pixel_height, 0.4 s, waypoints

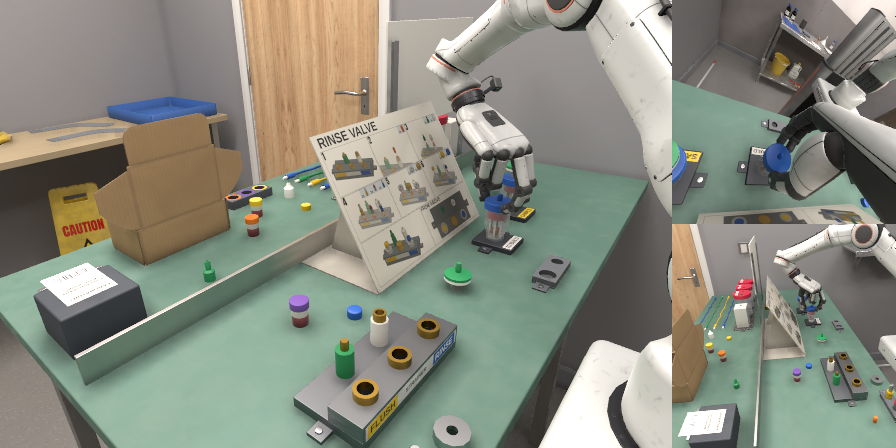R 322 348 848, 3 100 2, 47 0 -88, 49, tips 22 31 177, 34 103 178, 9 100 177, -15 61 79, -31 59 72. Base. Camera 452, -1 42 91, 100 3 0

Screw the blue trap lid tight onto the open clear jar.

R497197103500595500485t504527494i498484497m500491497r500500500l501500500 B500500500
